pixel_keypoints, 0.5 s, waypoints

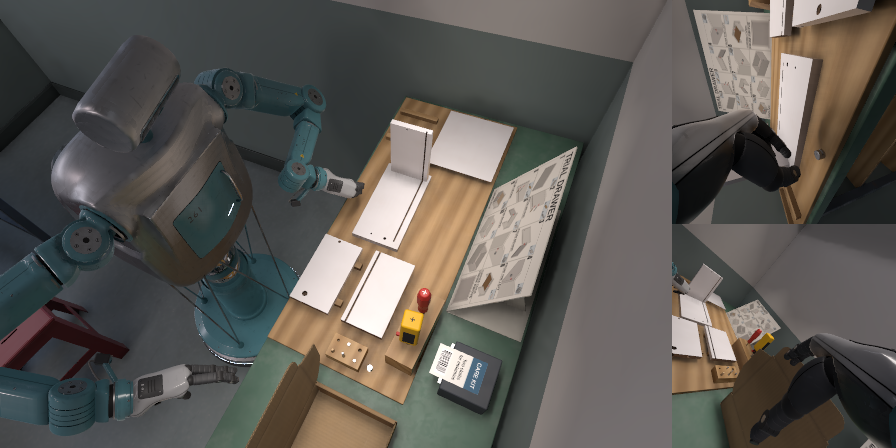R -241 303 863, 51 36 78, 83 -45 -33, 96, tips 15 -12 123, 21 106 124, 4 106 125. L 54 -115 1354, 39 -20 90, -89 -34 32, 7, tips 15 -29 123, 16 -59 124, 6 -44 73. Base. Camera 1172, -11 -51 -85

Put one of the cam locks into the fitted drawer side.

R320729500t500500500i500500500m500500500 L502454514513443514523449512t500504501i500491502m500500501 B500500500
